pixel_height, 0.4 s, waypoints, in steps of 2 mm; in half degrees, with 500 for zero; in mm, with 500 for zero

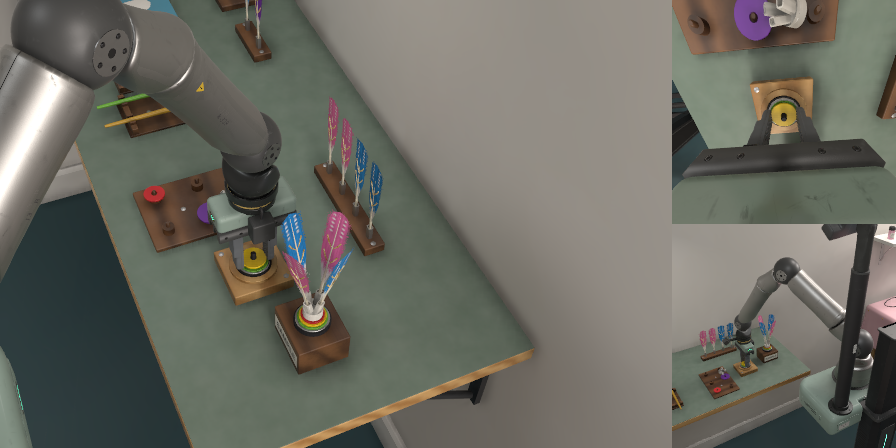R -64 1007 798, 0 100 0, 91 0 42, 34. Camera 1873, 4 76 65, 100 -5 0

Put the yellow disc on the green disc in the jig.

R252253433500500500516
